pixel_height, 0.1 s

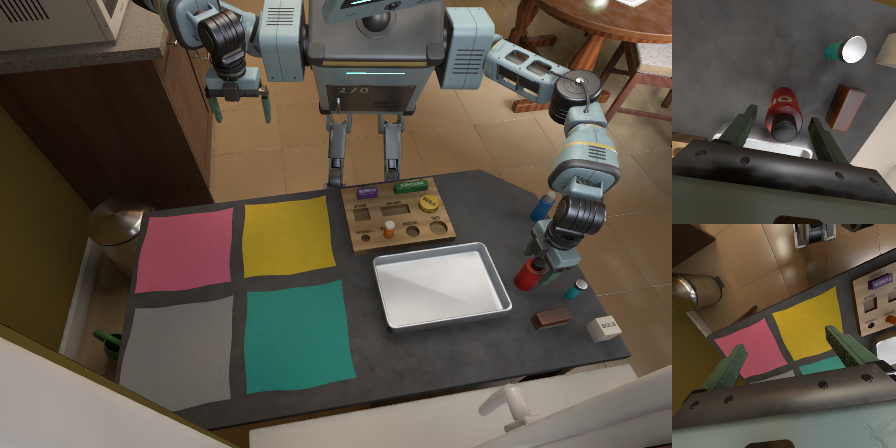R -235 613 762, 0 100 0, 100 0 -4, 110. L 480 836 466, 0 100 0, 15 0 -99, 72. Base. Camera 925, -1 81 58, 100 1 0

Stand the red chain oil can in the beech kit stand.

R242116312 L533268075500500500500 B500500500
